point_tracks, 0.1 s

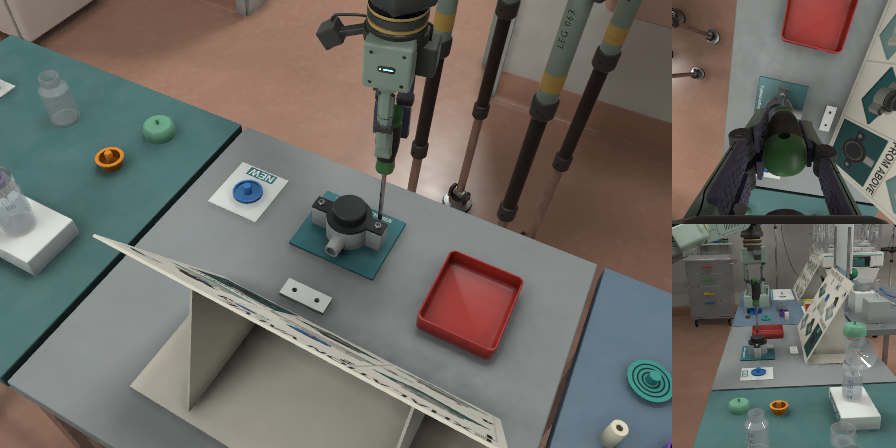R 63 -111 748, 0 65 76, -27 73 -63, 31. Camera 734, 2 -63 -77
0: (394.2, 46.6, 0.657)
1: (391.3, 119.1, 0.764)
2: (382.0, 145.8, 0.732)

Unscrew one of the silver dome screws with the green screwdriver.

0: (394.6, 49.4, 0.659)
1: (393.7, 124.4, 0.762)
2: (379.8, 144.5, 0.738)
